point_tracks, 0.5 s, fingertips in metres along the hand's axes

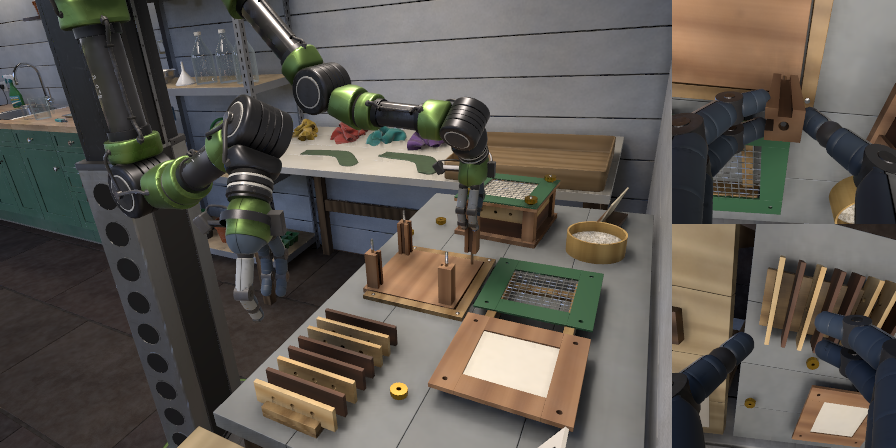R -100 105 687, 10 91 41, 23 -42 88, 45, tips 0 -31 145, 12 31 146, -12 31 146. L 293 -8 1047, 8 91 40, 52 -38 77, 20, tips 0 19 145, 12 -18 146, -12 -18 146. Base. Camera 565, -10 -91 -40
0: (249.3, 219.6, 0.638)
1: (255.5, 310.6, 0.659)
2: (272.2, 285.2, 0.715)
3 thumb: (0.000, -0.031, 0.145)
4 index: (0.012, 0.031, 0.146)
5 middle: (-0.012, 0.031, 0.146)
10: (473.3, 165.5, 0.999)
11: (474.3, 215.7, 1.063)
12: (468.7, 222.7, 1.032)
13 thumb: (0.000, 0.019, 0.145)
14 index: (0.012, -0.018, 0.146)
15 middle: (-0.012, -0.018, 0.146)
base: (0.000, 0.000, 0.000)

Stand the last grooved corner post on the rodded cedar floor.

0: (249.1, 219.6, 0.638)
1: (255.3, 310.7, 0.658)
2: (272.1, 285.1, 0.716)
3 thumb: (0.000, -0.032, 0.145)
4 index: (0.012, 0.030, 0.147)
10: (472.8, 180.3, 1.013)
11: (472.9, 230.4, 1.071)
12: (469.4, 235.0, 1.052)
13 thumb: (0.000, -0.002, 0.136)
14 index: (0.012, 0.002, 0.138)
15 middle: (-0.012, 0.002, 0.137)
